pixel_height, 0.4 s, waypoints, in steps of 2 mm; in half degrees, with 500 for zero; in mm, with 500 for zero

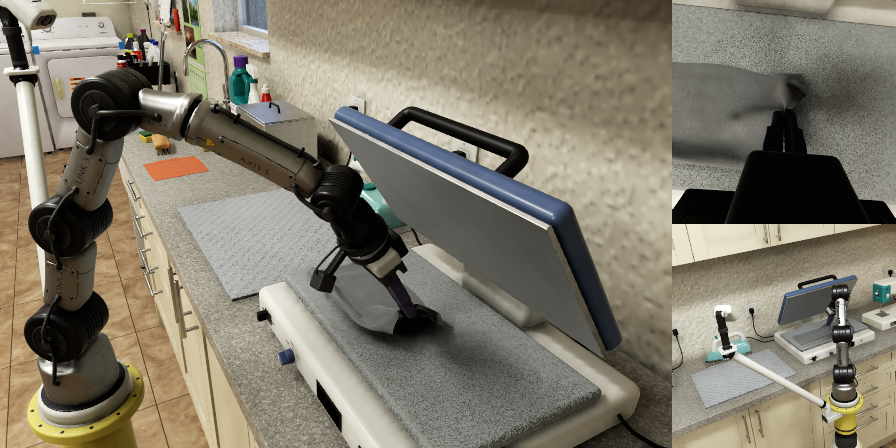R 107 460 666, 44 87 23, 46 1 -89, 2. Camera 1509, 0 43 90, 100 0 0

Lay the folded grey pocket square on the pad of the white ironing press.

R431344513500500500498
